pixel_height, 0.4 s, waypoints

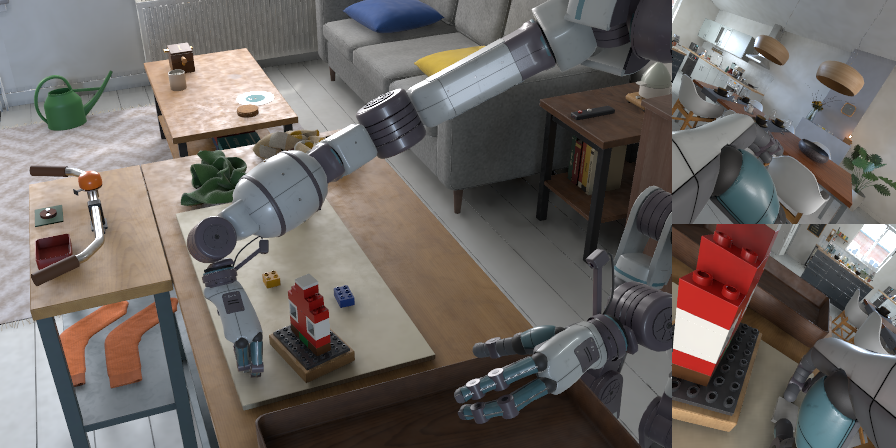R -208 1017 1168, 0 100 0, 33 0 -95, 13, tips 24 34 133, 26 80 136, 8 55 81. L 161 743 824, -90 39 19, 29 22 93, 119, tips 21 14 152, 30 -130 154, 6 -130 154. Base. Camera 1030, -2 52 86, 100 4 0

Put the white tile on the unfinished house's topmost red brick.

R257295069500534500487t500502499i500497499m500500500 L476372287t500500500
